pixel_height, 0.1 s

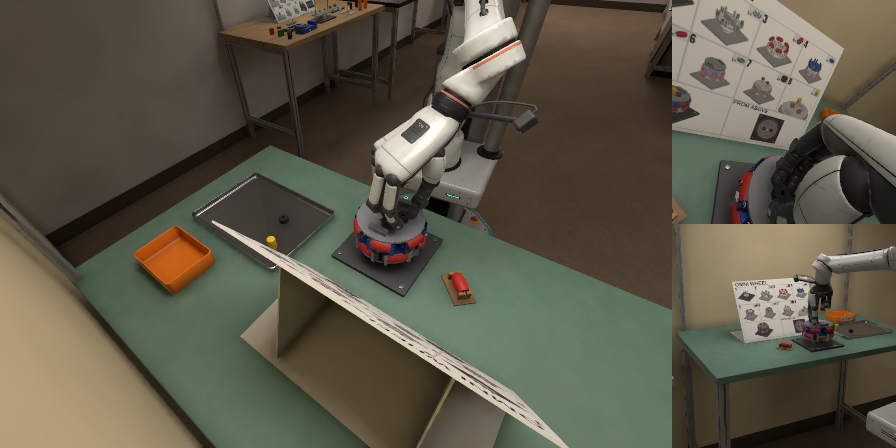R 110 434 455, 1 100 0, -92 1 -40, 16, tips 21 50 175, 33 86 177, 9 87 177, -14 57 89, -30 56 80. Camera 555, -4 71 71, 100 5 0

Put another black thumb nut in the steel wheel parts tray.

R403213121500478501485t502514496i499495499m499493498r500500497l501501497
